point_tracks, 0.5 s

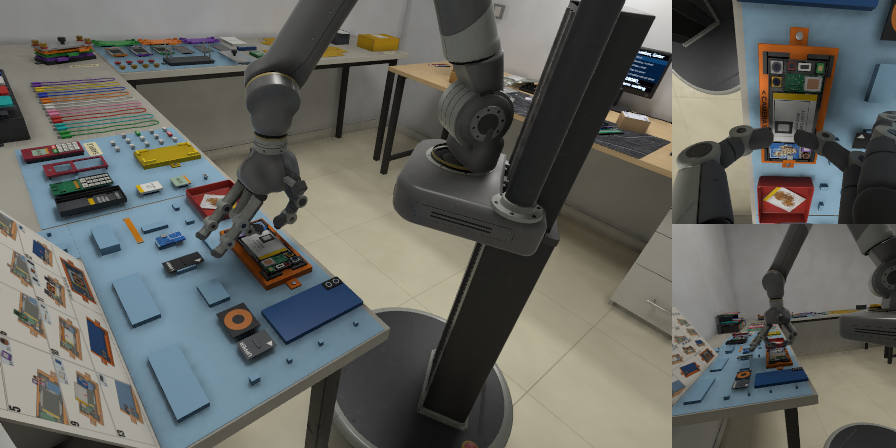R -137 10 821, -11 83 55, -78 27 -57, 24, tips 0 -25 158, 30 121 160, 0 22 160, -30 124 158. Base. Camera 534, 10 -82 -56
0: (268.8, 174.7, 0.755)
1: (276.7, 224.8, 0.833)
2: (257.7, 230.8, 0.808)
3: (0.000, -0.025, 0.158)
4: (0.030, 0.121, 0.160)
5: (0.000, 0.022, 0.160)
6: (-0.030, 0.124, 0.158)
base: (0.000, 0.000, 0.000)

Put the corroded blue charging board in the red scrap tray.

0: (258.3, 167.6, 0.763)
1: (265.0, 218.4, 0.839)
2: (250.7, 222.7, 0.821)
3: (0.000, -0.019, 0.158)
4: (0.030, 0.124, 0.157)
5: (0.000, 0.016, 0.160)
6: (-0.030, 0.125, 0.157)
